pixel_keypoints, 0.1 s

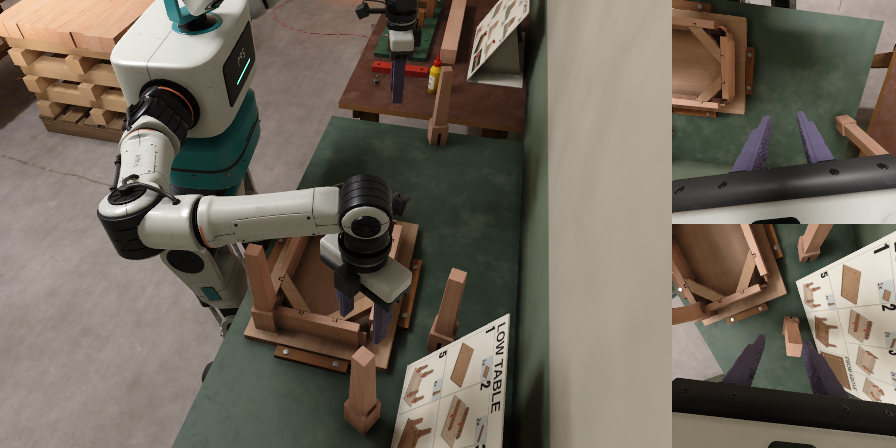R 42 152 792, 3 67 74, 71 51 -49, 59. L 146 -317 1208, 3 68 73, 2 -73 68, 41. Base. Camera 1765, -3 -68 -73

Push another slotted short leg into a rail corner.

R528606487508650488546695488 L562232500 B500500500
